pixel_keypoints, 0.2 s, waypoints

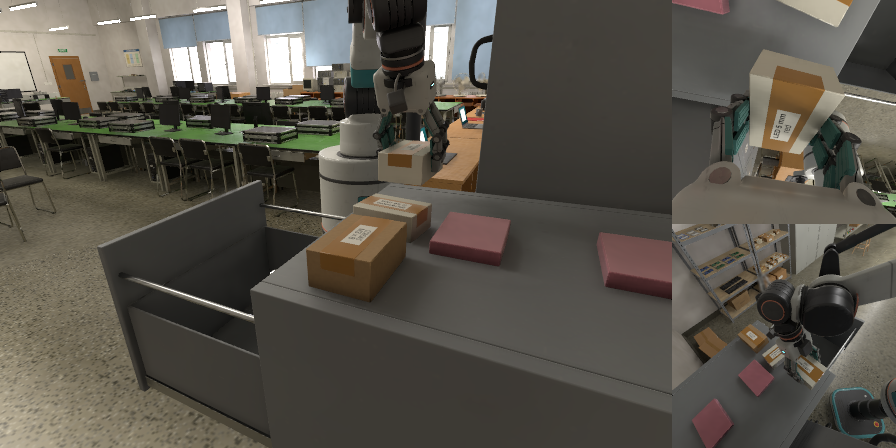R 138 -123 687, 22 74 64, -86 -16 48, 79. Camera 569, -3 -92 -38

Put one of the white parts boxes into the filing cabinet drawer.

R536300530570395531523390524
